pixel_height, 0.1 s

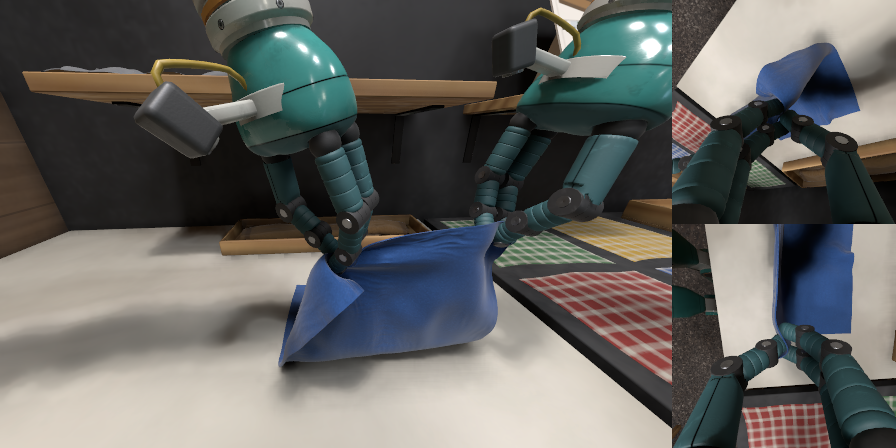R 151 80 187, -28 96 3, -9 -6 99, 0, tips 0 -3 145, 12 3 148, -12 2 147. L -1 92 175, 27 96 8, -80 18 57, 0, tips 0 5 146, 12 -7 148, -12 0 147. Base. Head -5 22. Camera 250, 0 38 93, 100 0 0

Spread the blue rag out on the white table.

R511253153494500500500t500523486i500478488m500481490 L337272141494500500500t500487494i500514494m500509496 B500500500
